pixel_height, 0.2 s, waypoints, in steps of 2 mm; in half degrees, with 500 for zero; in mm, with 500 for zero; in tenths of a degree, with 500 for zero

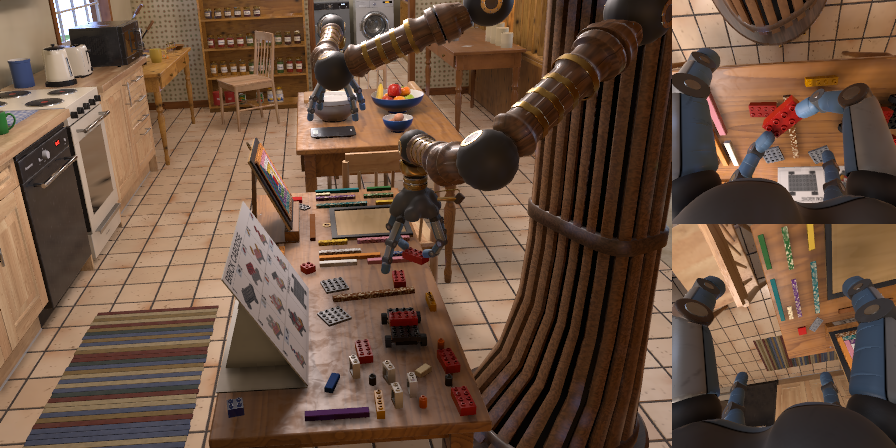R -18 523 2236, 0 100 0, -83 0 -56, 195, tips 0 -110 179, 109 0 179, 0 109 179, -109 0 179. L 174 725 1495, 1 100 0, 70 0 -71, 48, tips 0 34 164, 115 0 177, 0 -34 163, -115 0 177. Base. Camera 1598, -2 39 92, 100 4 0

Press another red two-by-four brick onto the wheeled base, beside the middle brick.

R336110537500498500500t500500500i500500500m500500500r500500500 L410262437499465500485t500494497i500500500m500508496r500500500 B500500500
